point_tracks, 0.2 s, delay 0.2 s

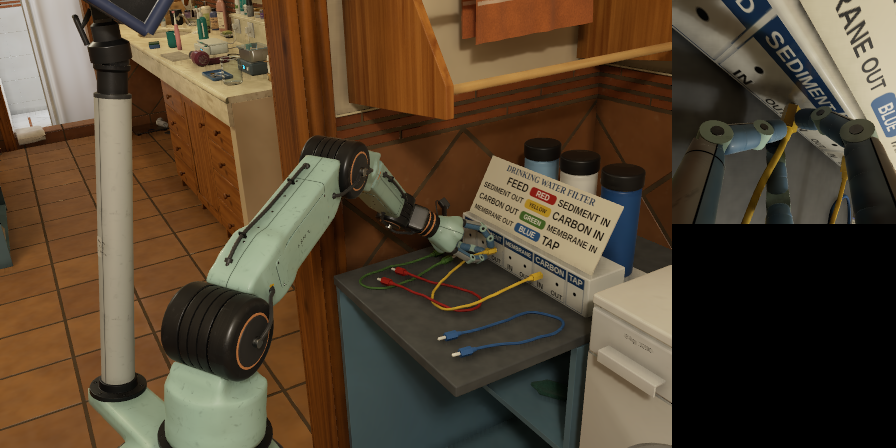R 347 64 1566, 86 39 34, 40 -7 -92, 8, tips 0 -6 140, 17 10 146, -10 -4 147. Base. Camera 1487, -7 -91 -41
0: (441.8, 230.6, 1.525)
1: (479.2, 250.4, 1.579)
2: (486.4, 250.0, 1.553)
3: (0.000, -0.006, 0.140)
4: (0.017, 0.010, 0.146)
5: (-0.010, -0.004, 0.147)
base: (0.000, 0.000, 0.000)

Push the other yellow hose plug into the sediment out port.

0: (442.3, 230.6, 1.521)
1: (480.5, 250.2, 1.573)
2: (486.9, 249.8, 1.550)
3: (0.000, 0.000, 0.137)
5: (0.002, -0.012, 0.139)
